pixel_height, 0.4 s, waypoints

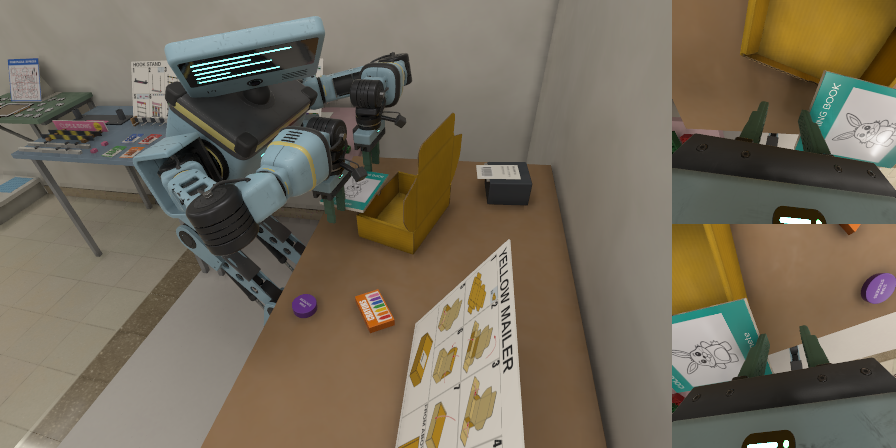R -68 583 791, -1 100 -1, -44 -2 -90, 43. L 36 584 1005, 0 100 1, -45 1 -89, 43. Base. Camera 720, -7 62 78, 99 12 0

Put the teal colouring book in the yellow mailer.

R336210137502499499501 L371164137499499500502 B500502509
